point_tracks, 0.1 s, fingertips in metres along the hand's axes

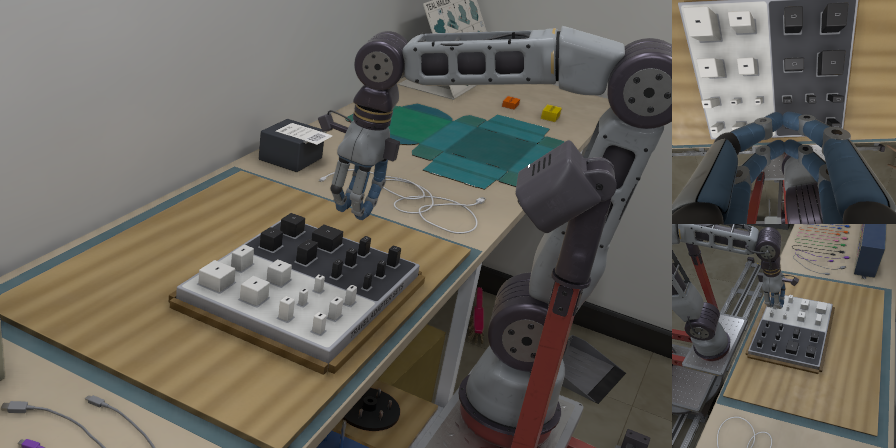R 30 -29 1395, -17 87 47, 49 -34 80, 0, tips 18 -7 146, 18 5 145, -18 6 146, -18 -6 146. Base. Camera 789, 11 -89 -45
0: (366.5, 138.8, 1.339)
1: (350.0, 207.3, 1.387)
2: (355.8, 203.4, 1.403)
3 thumb: (0.018, -0.007, 0.146)
4 index: (0.018, 0.005, 0.145)
5 middle: (-0.018, 0.006, 0.146)
6 ring: (-0.018, -0.006, 0.146)
base: (0.000, 0.000, 0.000)

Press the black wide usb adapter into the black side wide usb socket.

0: (367.2, 134.7, 1.330)
1: (345.9, 205.7, 1.370)
2: (358.4, 197.4, 1.404)
3 thumb: (0.018, -0.021, 0.147)
4 index: (0.018, 0.021, 0.147)
5 middle: (-0.018, 0.021, 0.147)
6 ring: (-0.018, -0.021, 0.147)
